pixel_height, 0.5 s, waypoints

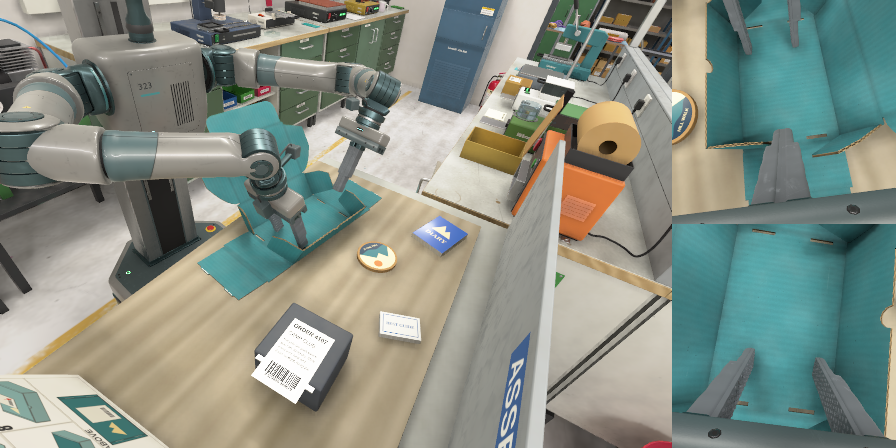R -42 555 611, 22 94 27, 77 0 -64, 70. L 69 501 751, -31 87 -38, -77 1 64, 0. Base. Camera 584, 8 64 76, 99 -12 0

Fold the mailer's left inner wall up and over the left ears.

R289238013500500500499 L339169126534500473590 B500500500
